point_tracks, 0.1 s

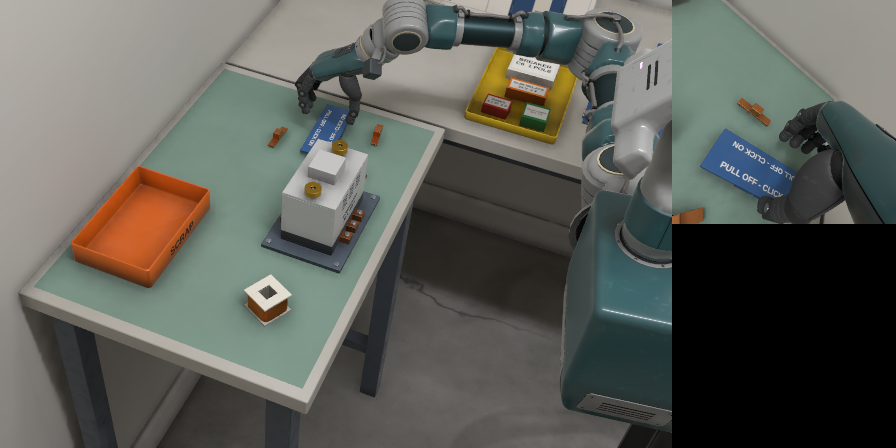R -13 -194 1498, -9 70 71, -94 -29 17, 63, tips 15 7 124, 21 86 125, 4 86 125, -13 86 122, -28 89 109. Base. Camera 977, 7 -70 -71
0: (333.5, 51.4, 1.413)
1: (350.3, 116.8, 1.491)
2: (304.8, 103.8, 1.505)
3: (0.015, 0.007, 0.124)
4: (0.021, 0.086, 0.125)
5: (0.004, 0.086, 0.125)
6: (-0.013, 0.086, 0.122)
7: (-0.028, 0.089, 0.109)
base: (0.000, 0.000, 0.000)

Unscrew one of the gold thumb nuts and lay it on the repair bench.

0: (333.6, 51.5, 1.414)
1: (350.8, 116.9, 1.491)
2: (304.5, 103.7, 1.506)
3: (0.015, -0.001, 0.125)
4: (0.019, 0.096, 0.126)
5: (0.004, 0.064, 0.115)
6: (-0.013, 0.070, 0.118)
7: (-0.028, 0.084, 0.110)
